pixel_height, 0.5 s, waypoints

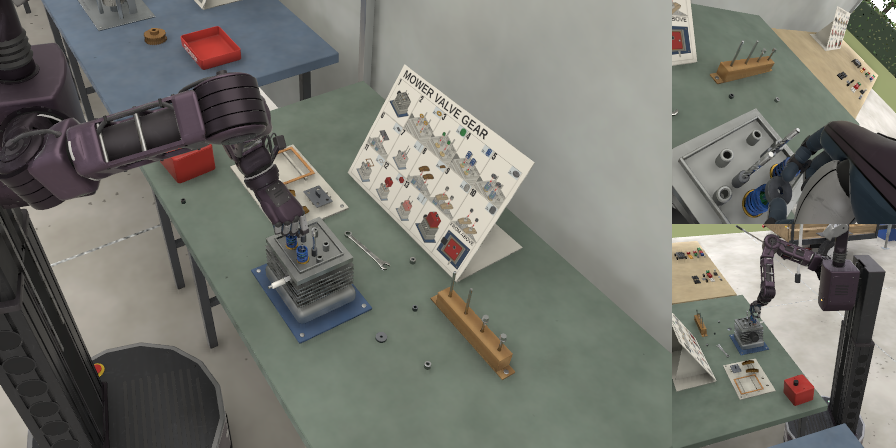R -79 907 900, 1 100 8, 71 5 -70, 9, tips 14 23 91, 15 53 92, 5 38 53, -9 35 47, -18 35 42. Base. Camera 1080, 1 70 71, 100 -1 0

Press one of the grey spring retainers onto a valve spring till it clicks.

R290232166500500500491t500503498i501495497m500500501r500500500l500500500 B500500500
